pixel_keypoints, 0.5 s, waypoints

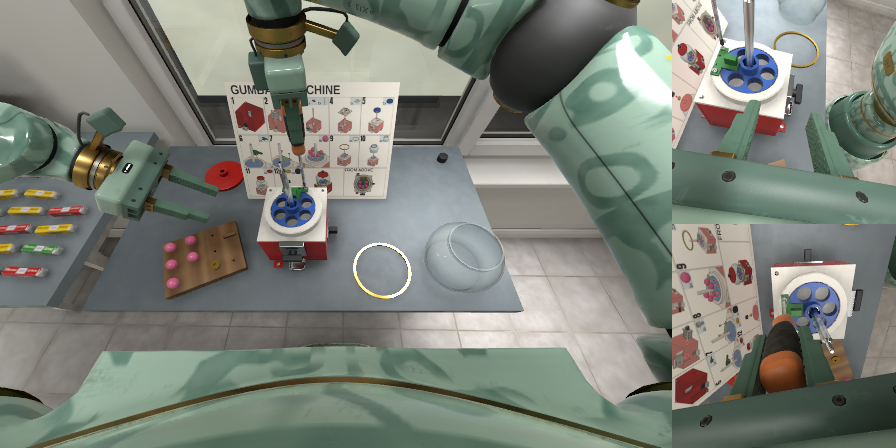R -71 -166 392, -1 50 87, 19 85 -49, 29. L -228 -37 392, 80 31 51, -1 86 -50, 46. Base. Head 0 60. Camera 556, 0 -50 -86

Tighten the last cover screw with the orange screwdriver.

R444236502448354477468360526 L281423500 B500500500
